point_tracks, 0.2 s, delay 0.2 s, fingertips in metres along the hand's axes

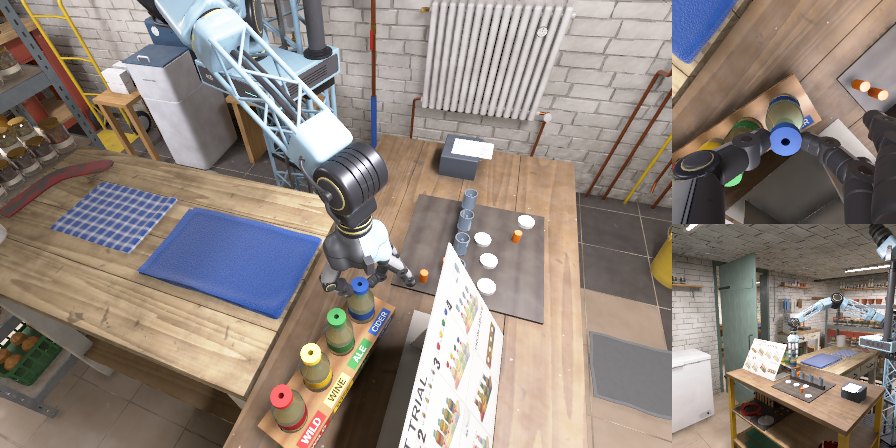R 47 120 732, 9 67 74, 93 -31 17, 27, tips 0 -25 174, 30 95 176, 0 25 176, -30 97 176. Base. Camera 776, -8 -67 -74
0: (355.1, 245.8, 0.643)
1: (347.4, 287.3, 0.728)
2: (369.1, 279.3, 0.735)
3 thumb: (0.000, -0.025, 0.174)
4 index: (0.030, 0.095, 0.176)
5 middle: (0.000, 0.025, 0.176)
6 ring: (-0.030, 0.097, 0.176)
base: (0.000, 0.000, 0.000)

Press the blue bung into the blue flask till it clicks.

0: (355.6, 249.3, 0.650)
1: (351.1, 288.5, 0.736)
2: (365.8, 283.0, 0.741)
3 thumb: (0.000, -0.001, 0.165)
4 index: (0.030, 0.095, 0.177)
5 middle: (0.000, -0.012, 0.160)
